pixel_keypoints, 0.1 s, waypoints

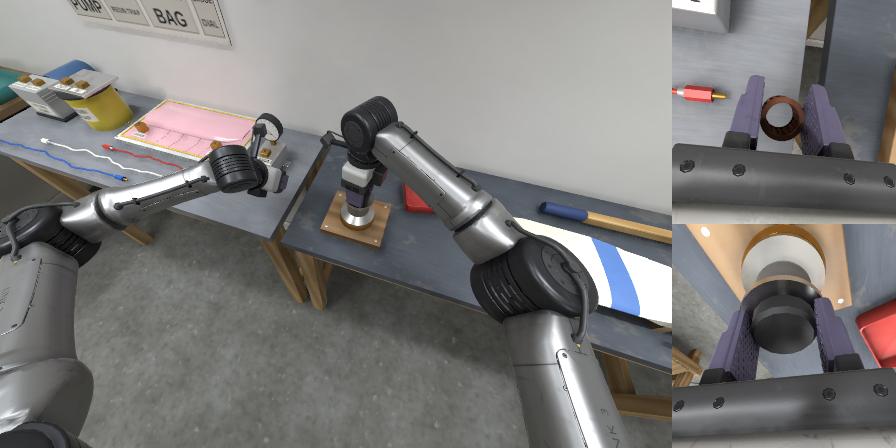R 57 -75 543, 0 54 84, 51 -73 46, 48. L -158 -118 619, 23 -8 97, 93 30 -19, 33. Base. Head 21 57. Camera 539, 0 -54 -84

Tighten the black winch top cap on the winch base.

R528389497514467495530435502 L414423500443433505436430495 B500500500 E499500
